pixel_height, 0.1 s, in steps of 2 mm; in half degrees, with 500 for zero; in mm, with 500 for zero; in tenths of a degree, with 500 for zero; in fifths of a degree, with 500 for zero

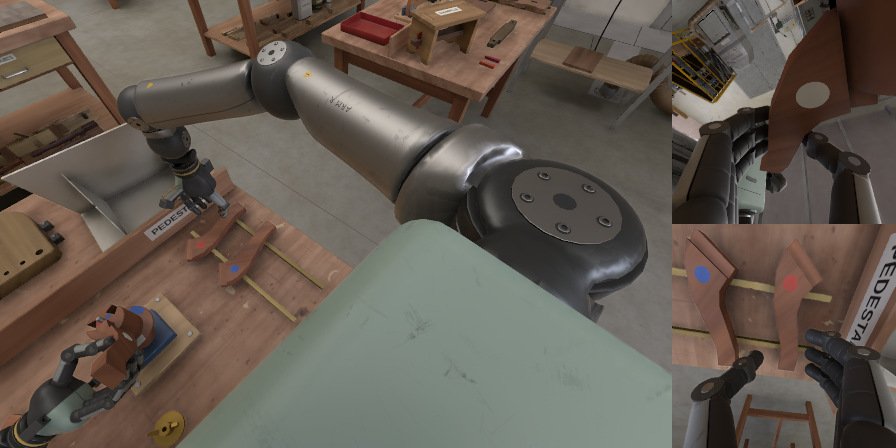R -330 608 456, 1 100 1, -91 0 41, 48, tips 0 -33 145, 23 32 147, 0 32 147, -23 32 147. L -364 515 80, 73 -30 62, -67 -51 54, 29, tips 0 25 144, 23 -21 146, 0 -22 146, -23 -23 147. Base. Head -46 56. Camera 1506, 0 83 56, 100 0 0

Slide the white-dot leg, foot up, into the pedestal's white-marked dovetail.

R211207449500500500501t500500500i500500500m500500500r500500500 L123356485498499499485t500468485i500517494m500518493r500519493 B500500500
